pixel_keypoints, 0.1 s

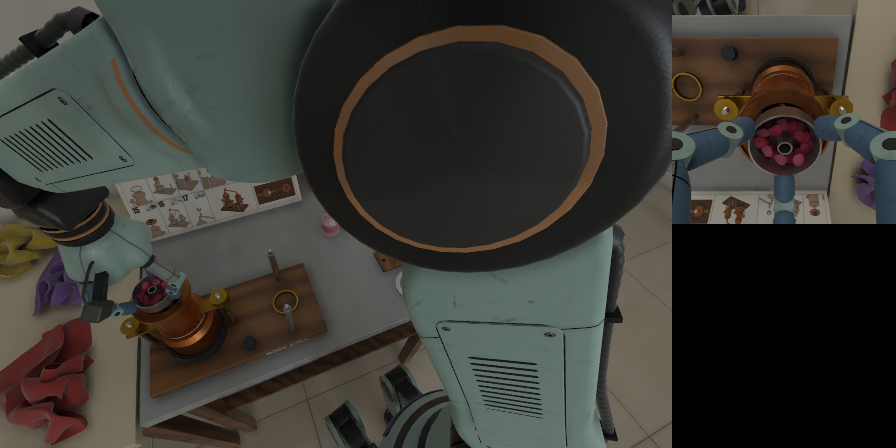R -276 96 446, -1 63 78, -99 -12 9, 51, tips 0 -33 146, 30 17 146, -28 17 146. Base. Camera 627, 0 -63 -78

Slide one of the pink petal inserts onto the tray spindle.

R269526502335597505300589502t500510497i486493496m513492495
